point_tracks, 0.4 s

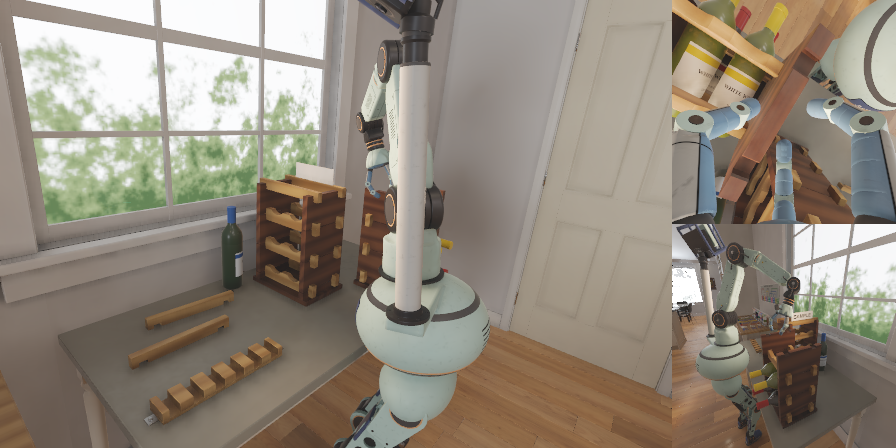R 178 -112 1309, 25 97 4, -61 20 -77, 52, tips 0 -35 147, 29 17 147, -29 17 146. Base. Camera 663, 7 -95 -30
0: (377.6, 157.1, 1.304)
1: (391.4, 189.5, 1.337)
2: (380.9, 192.2, 1.281)
3: (0.000, -0.035, 0.147)
4: (0.029, 0.017, 0.147)
5: (-0.029, 0.017, 0.146)
base: (0.000, 0.000, 0.000)

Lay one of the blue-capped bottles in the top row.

0: (378.5, 142.3, 1.318)
1: (391.1, 176.2, 1.331)
2: (372.2, 176.5, 1.297)
3: (0.000, -0.037, 0.147)
4: (0.032, 0.019, 0.147)
5: (-0.032, 0.019, 0.147)
